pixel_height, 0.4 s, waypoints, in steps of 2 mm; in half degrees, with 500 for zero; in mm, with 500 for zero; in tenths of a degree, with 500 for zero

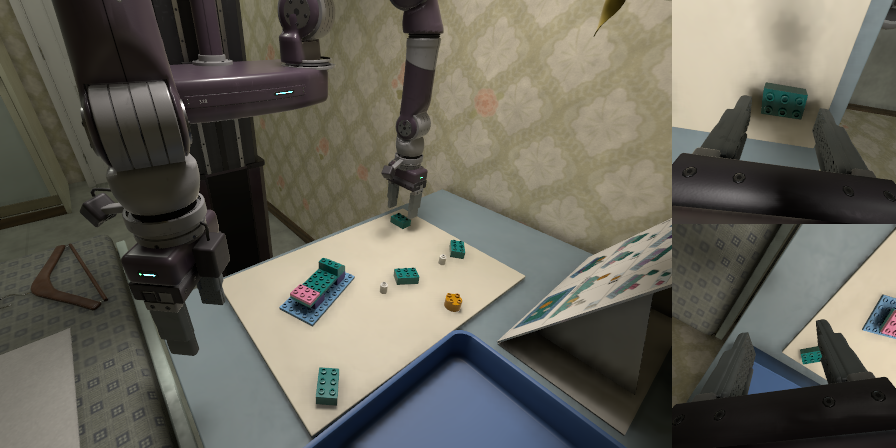R -157 298 266, 0 100 0, 10 0 99, 64. L 187 428 774, 1 100 0, -60 0 80, 64. Base. Camera 1269, 1 53 85, 100 -1 0

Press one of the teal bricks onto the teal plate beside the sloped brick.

R198317486500501500500 L401213412 B500500500
